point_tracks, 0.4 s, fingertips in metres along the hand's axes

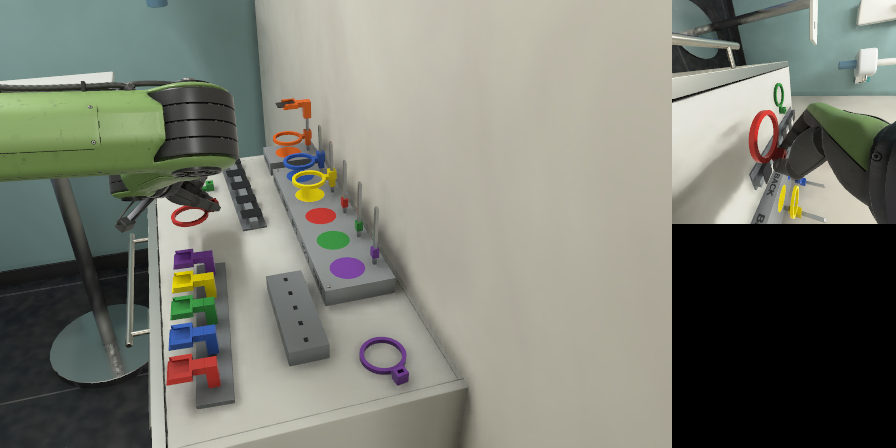R -236 -41 1048, 66 37 65, -46 -48 75, 5, tips 15 31 124, 16 60 125, 6 44 64, -10 42 57. Base. Camera 602, 0 -84 -54
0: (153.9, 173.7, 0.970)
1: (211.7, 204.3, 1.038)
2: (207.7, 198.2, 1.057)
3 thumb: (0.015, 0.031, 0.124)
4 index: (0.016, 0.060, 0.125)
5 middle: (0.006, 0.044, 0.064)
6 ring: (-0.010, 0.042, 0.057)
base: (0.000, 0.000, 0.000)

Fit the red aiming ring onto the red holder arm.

0: (150.1, 152.2, 0.946)
1: (209.0, 184.2, 1.017)
2: (205.8, 179.6, 1.031)
3 thumb: (0.016, 0.043, 0.121)
4 index: (0.017, 0.050, 0.122)
5 middle: (0.006, 0.045, 0.063)
6 ring: (-0.010, 0.042, 0.056)
